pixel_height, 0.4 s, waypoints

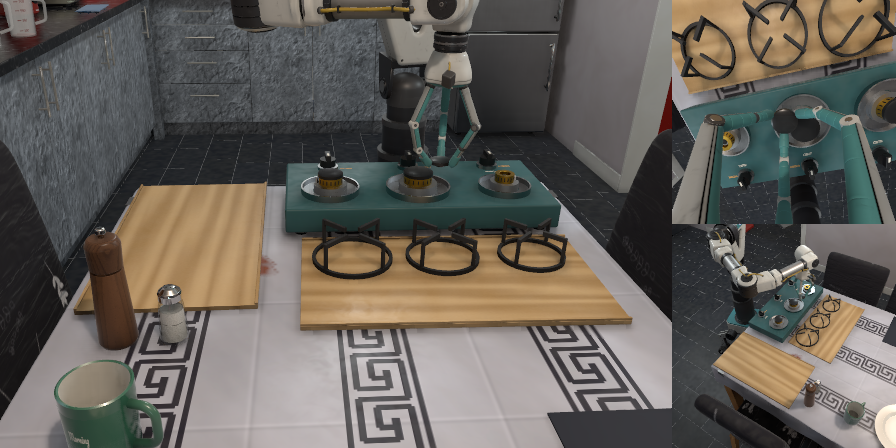R 201 409 1125, 0 100 0, -78 0 63, 35, tips 0 -23 199, 22 13 199, -20 12 199. Base. Camera 549, 0 44 90, 100 -1 0

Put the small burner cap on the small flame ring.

R498155132500501500486t500513496i483490494m518490494 B500500500
